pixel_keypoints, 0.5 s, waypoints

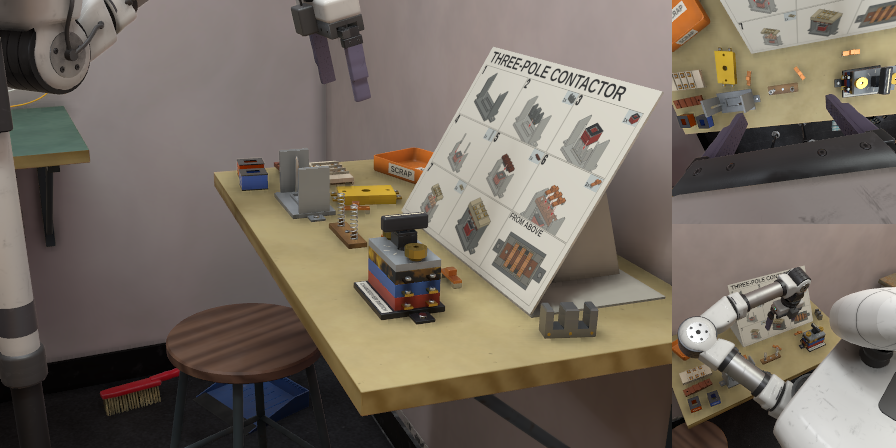R 10 -191 1156, 21 88 43, 38 33 -87, 110. Base. Camera 424, 0 -95 -32

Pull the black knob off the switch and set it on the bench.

R532203324545335341587371318 B500500500
